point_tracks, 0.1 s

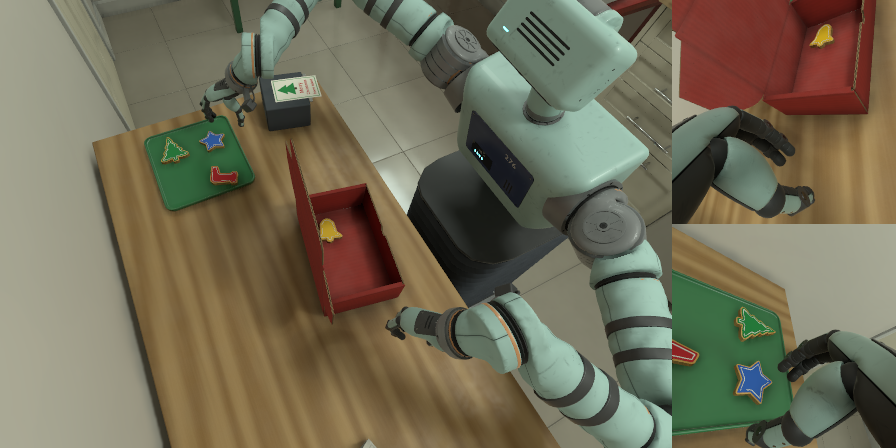R -248 -235 872, -4 49 87, -98 -21 7, 56, tips 12 5 105, 18 73 105, 3 73 105. L 131 181 628, 10 54 83, 90 30 -30, 32, tips 13 -16 104, 18 -62 106, 4 -61 106. Base. Camera 759, 5 -48 -87
0: (212.2, 75.0, 0.767)
1: (241.0, 121.8, 0.869)
2: (209.0, 115.5, 0.875)
3: (0.012, 0.005, 0.105)
4: (0.018, 0.073, 0.105)
5: (0.003, 0.073, 0.105)
10: (422.0, 308.0, 0.528)
11: (431.6, 340.8, 0.620)
12: (400.3, 328.3, 0.636)
13: (0.013, -0.016, 0.104)
14: (0.018, -0.062, 0.106)
15: (0.004, -0.061, 0.106)
base: (0.000, 0.000, 0.000)

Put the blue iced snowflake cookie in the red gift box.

0: (195.7, 76.2, 0.793)
1: (224.9, 122.0, 0.895)
2: (194.0, 114.9, 0.901)
4: (0.018, 0.074, 0.105)
5: (0.003, 0.074, 0.105)
10: (421.9, 308.2, 0.528)
11: (431.6, 341.0, 0.620)
12: (400.2, 328.5, 0.636)
13: (0.012, -0.017, 0.104)
15: (0.004, -0.061, 0.105)
